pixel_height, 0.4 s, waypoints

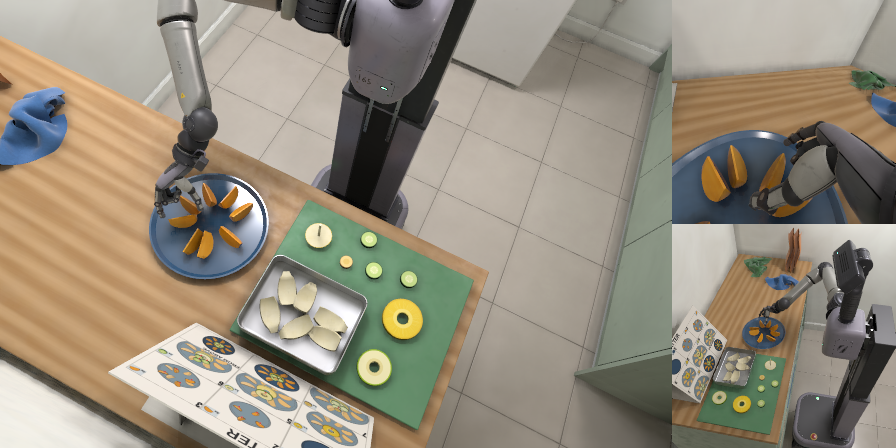R -254 946 460, 23 80 -55, -97 16 -18, 49, tips 13 -3 104, 12 81 105, 5 37 62, -8 34 55. Base. Camera 1016, 9 90 42, 100 -10 0

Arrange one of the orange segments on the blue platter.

R182216033500501497499t500500500i500500500m500501499r500500500 B500500500
